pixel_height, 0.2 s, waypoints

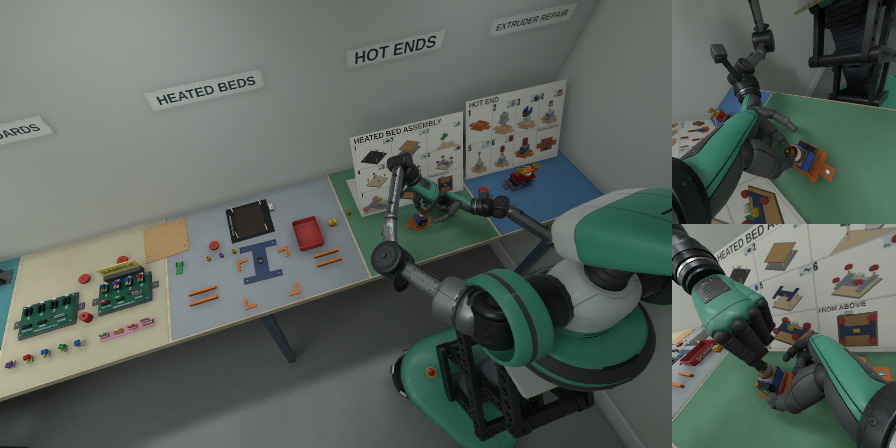R 315 1006 716, -81 53 -26, -31 0 95, 37, tips 15 11 125, 15 83 125, 6 44 74, -10 40 66, -22 39 59. L 280 979 711, 4 100 0, -96 3 28, 2, tips 15 -34 124, 16 -57 125, 7 -45 63, -10 -43 56, -22 -42 51. Base. Camera 1061, -2 83 56, 100 3 0

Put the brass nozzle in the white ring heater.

R427214047500500500499t500500500i500499500m501500500r500500500l500500499 L423208083502557501498t501486495i502514494m500500500r500500500l500500500 B500500500
